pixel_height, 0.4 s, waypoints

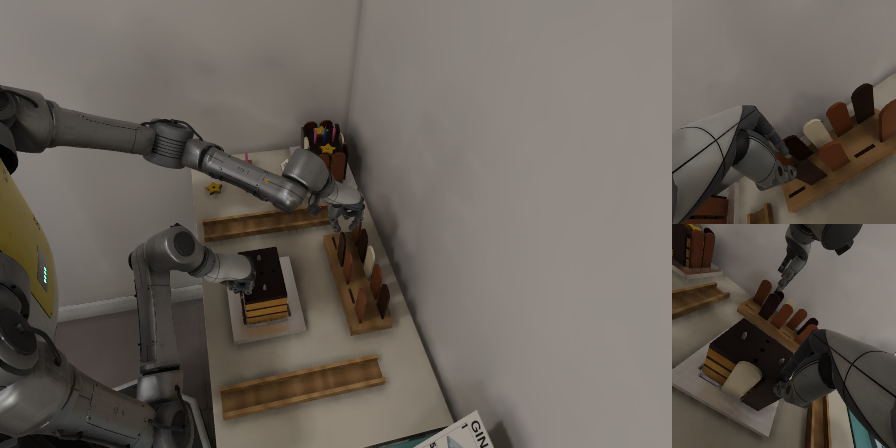R -150 955 615, 5 100 1, 97 -5 24, 0, tips 17 43 134, 18 58 135, 7 48 68, -11 47 60. L 95 929 797, 0 100 0, -97 0 -25, 9, tips 16 -33 135, 16 -69 136, 7 -47 80, -11 -44 71. Base. Camera 1105, 6 75 65, 100 -8 0

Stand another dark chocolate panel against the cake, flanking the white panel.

R240288147500500500500t504533484i507469482m500500500r500500500 L344227171t500500500i499500500m500500500r500500500 B500500500
